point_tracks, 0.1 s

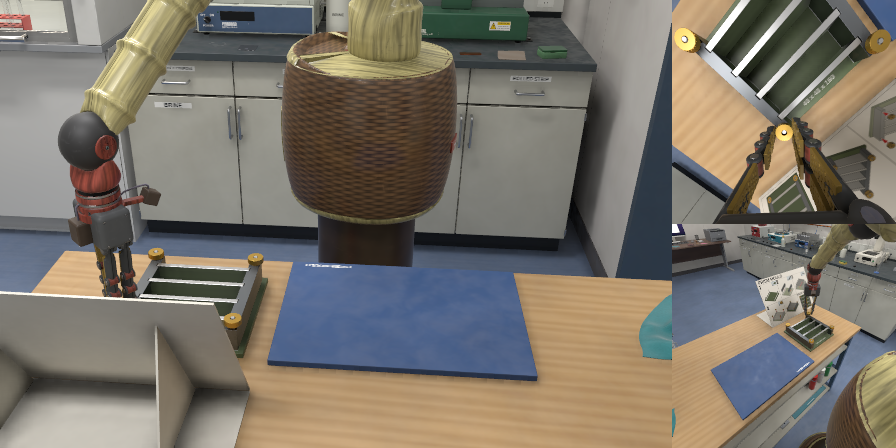R -348 126 1166, 0 88 48, 67 35 -66, 26. Base. Camera 749, 0 -88 -48
0: (105.1, 236.7, 1.109)
1: (110.1, 296.0, 1.181)
2: (123.6, 308.2, 1.151)
base: (0.000, 0.000, 0.000)

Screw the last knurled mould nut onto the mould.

0: (106.0, 237.8, 1.110)
1: (117.3, 299.5, 1.176)
2: (117.0, 306.5, 1.159)
